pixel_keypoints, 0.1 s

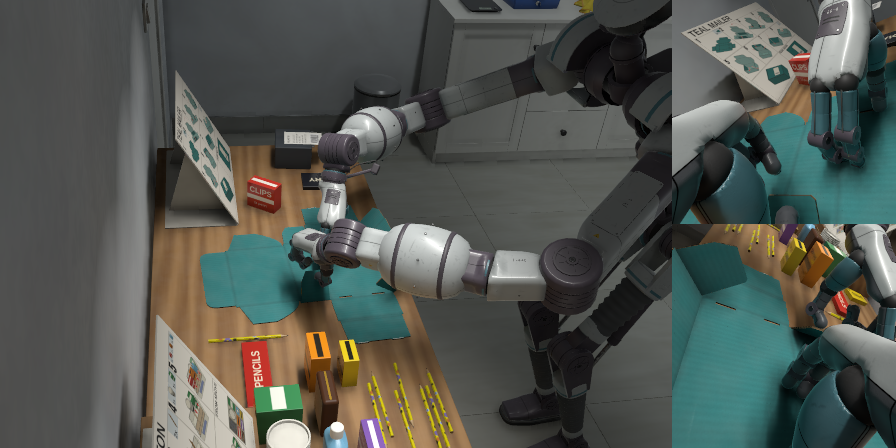R -11 62 1913, -8 83 56, -19 54 -82, 86, tips 20 4 153, 29 111 154, 5 110 154. L -64 113 1782, -12 68 72, 65 60 -46, 23, tips 25 -29 135, 25 -88 135, 8 -55 92. Base. Camera 1147, 7 -83 -56

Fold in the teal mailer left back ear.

R498488509499530506492563510t502502501i501498500m501501501 L473519522476583514463566517t499502501i500499499m500500501 B500500500
